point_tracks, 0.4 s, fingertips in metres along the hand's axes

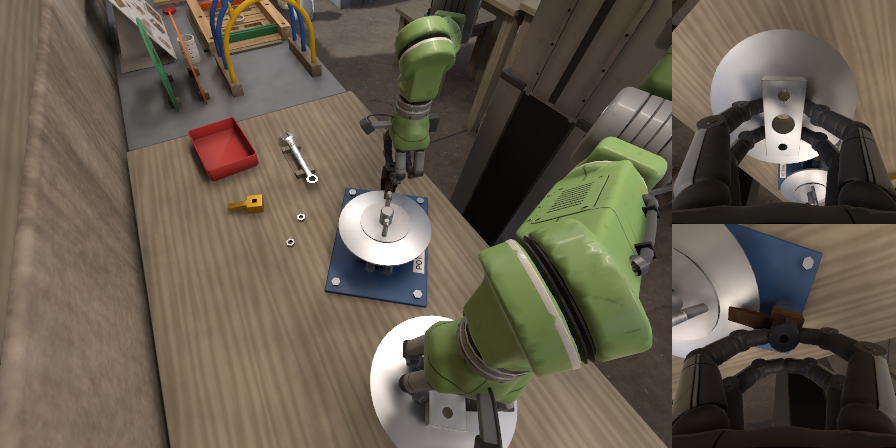R 134 -111 708, 0 59 81, -12 -80 59, 24, tips 18 -19 131, 18 20 131, -18 6 130, -18 -6 129. L 132 192 407, 0 59 81, -99 -13 10, 35, tips 19 25 146, 18 -26 146, -18 -26 146, -18 25 146. Base. Camera 1416, 0 -60 -80
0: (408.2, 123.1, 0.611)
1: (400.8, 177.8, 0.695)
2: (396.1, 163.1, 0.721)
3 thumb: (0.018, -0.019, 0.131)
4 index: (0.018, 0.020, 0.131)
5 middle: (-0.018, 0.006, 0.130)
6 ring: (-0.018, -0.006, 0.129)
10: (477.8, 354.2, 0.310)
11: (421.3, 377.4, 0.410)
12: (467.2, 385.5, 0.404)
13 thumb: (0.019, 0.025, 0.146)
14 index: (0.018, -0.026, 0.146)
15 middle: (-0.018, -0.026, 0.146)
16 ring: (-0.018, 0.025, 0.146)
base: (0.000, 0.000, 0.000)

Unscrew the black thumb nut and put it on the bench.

0: (402.4, 117.7, 0.620)
1: (399.8, 167.8, 0.712)
2: (387.1, 163.2, 0.720)
3 thumb: (0.018, -0.018, 0.130)
4 index: (0.018, 0.017, 0.129)
5 middle: (-0.018, 0.003, 0.128)
6 ring: (-0.018, -0.003, 0.128)
10: (478.3, 352.7, 0.308)
11: (427.6, 377.6, 0.407)
12: (461.2, 383.6, 0.403)
13 thumb: (0.019, -0.013, 0.127)
14 index: (0.018, 0.026, 0.112)
15 middle: (-0.018, 0.027, 0.111)
16 ring: (-0.018, -0.026, 0.112)
